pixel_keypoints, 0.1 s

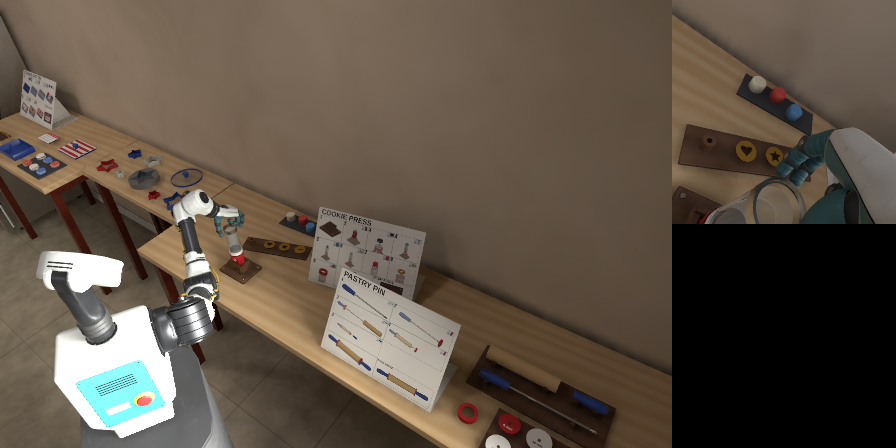R -404 17 1815, 6 77 64, 69 -49 53, 65, tips 15 6 124, 23 86 125, 6 86 126, -10 40 61, -21 40 56. Base. Camera 1380, -6 -76 -64

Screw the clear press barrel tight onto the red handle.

R387468500390514498398496502t500502500i500500500m500499500r500500502l500500502 B500500500
